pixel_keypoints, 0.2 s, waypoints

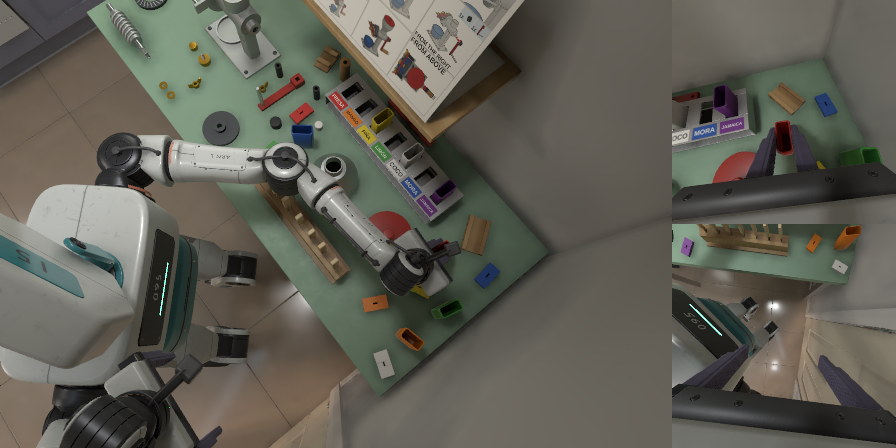R -232 272 691, 0 23 97, 59 78 -18, 128. L 242 59 1001, 49 -11 87, 54 82 -19, 25. Camera 1063, 0 -23 -97

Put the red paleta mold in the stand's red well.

R324776500 L587545482609542484598521483
